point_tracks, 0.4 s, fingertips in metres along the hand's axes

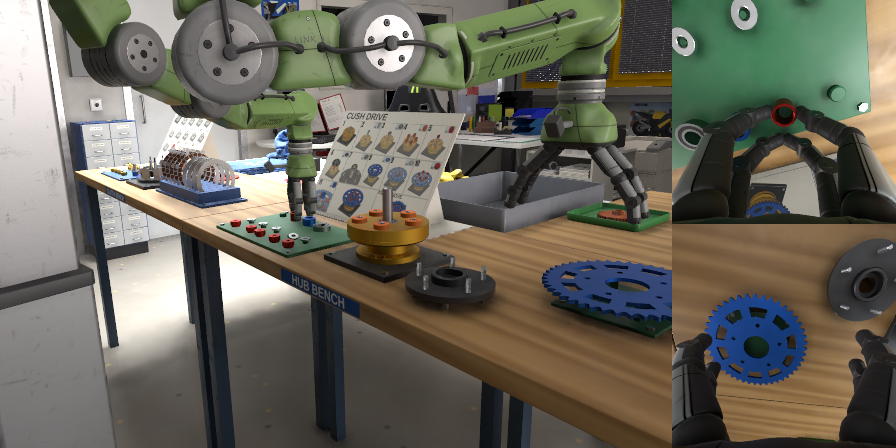R 338 -21 776, 4 97 24, -72 -14 68, 126, tips 18 -85 140, 18 85 140, -18 85 140, -18 -85 140. L -84 -27 1364, 2 97 25, -28 -23 93, 22, tips 18 18 146, 18 -19 146, -18 -6 146, -18 6 145. Base. Camera 1183, -3 -97 -25
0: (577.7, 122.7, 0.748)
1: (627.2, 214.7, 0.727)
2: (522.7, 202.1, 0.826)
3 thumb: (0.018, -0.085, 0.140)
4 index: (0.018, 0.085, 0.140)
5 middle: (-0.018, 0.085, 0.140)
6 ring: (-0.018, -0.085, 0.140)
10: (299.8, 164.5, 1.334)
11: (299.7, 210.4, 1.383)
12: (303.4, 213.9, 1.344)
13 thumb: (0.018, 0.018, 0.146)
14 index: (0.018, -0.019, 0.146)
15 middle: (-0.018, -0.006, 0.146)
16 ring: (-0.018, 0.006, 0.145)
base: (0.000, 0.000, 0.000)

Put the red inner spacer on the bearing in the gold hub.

0: (577.7, 122.8, 0.747)
1: (627.2, 214.7, 0.727)
2: (522.7, 202.1, 0.826)
10: (299.6, 160.0, 1.331)
11: (300.2, 206.7, 1.373)
12: (302.6, 208.9, 1.348)
13 thumb: (0.018, 0.008, 0.143)
14 index: (0.018, -0.003, 0.141)
15 middle: (-0.018, 0.008, 0.139)
16 ring: (-0.018, -0.008, 0.139)
